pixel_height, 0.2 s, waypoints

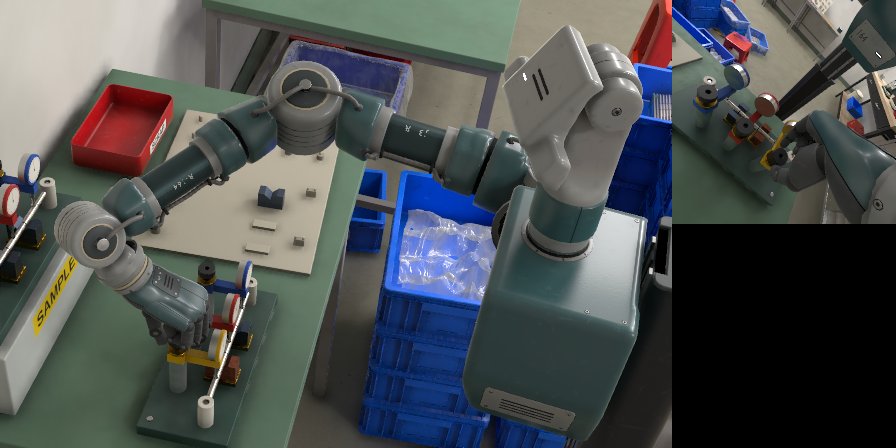R -111 1055 922, 0 100 0, 100 0 -2, 18, tips 15 24 124, 15 70 126, 7 44 74, -10 41 66, -21 39 59. Base. Camera 1183, 6 67 74, 100 -10 0

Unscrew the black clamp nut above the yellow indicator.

R178337128500555501499t500501500i500499500m500499500r500500500l500500500 B500500500
